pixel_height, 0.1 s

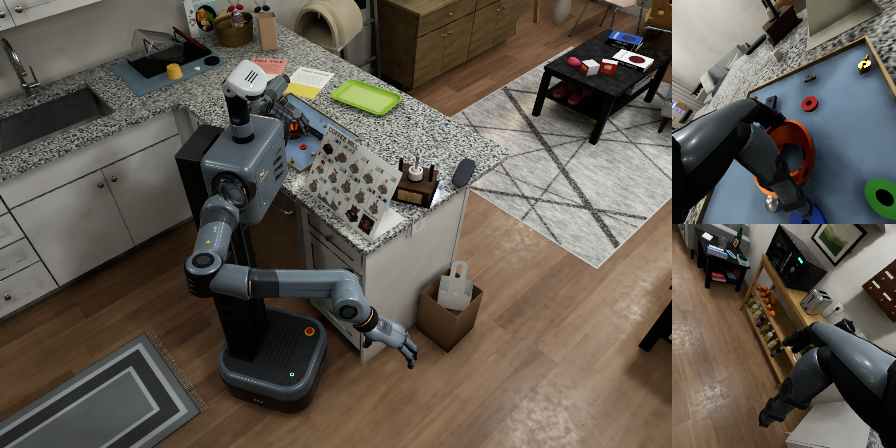R 108 1180 706, 0 100 0, 97 0 -24, 96, tips 16 -13 122, 29 106 123, 6 107 124, -18 107 121. L -230 1450 2046, 0 100 0, -95 0 32, 96, tips 17 25 116, 29 -104 124, 6 -91 124, -16 -89 121. Base. Camera 1494, -2 71 70, 100 2 0

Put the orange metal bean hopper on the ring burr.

R388348314500500500500t500501500i500501500r500500500 Lt500499500i500500500m500504500r500501500 B500500500
